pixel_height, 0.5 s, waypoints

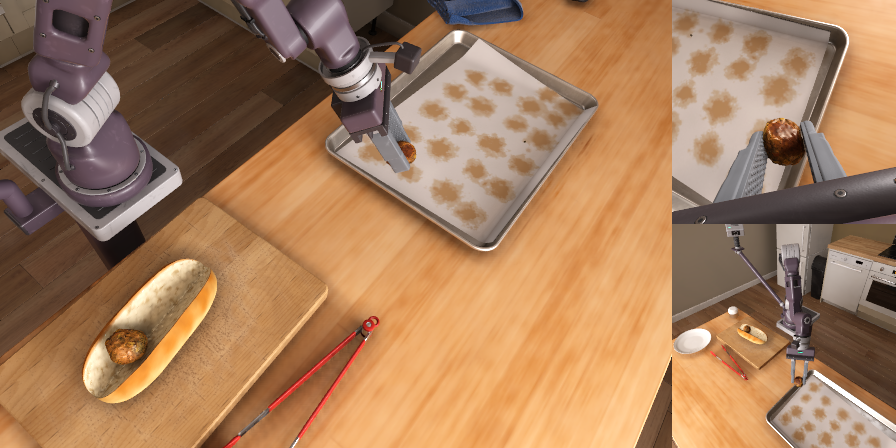R 135 544 495, 52 85 -1, -9 4 -99, 36. Camera 635, 6 83 55, 100 -7 0

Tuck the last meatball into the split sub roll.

R348183125512514513499
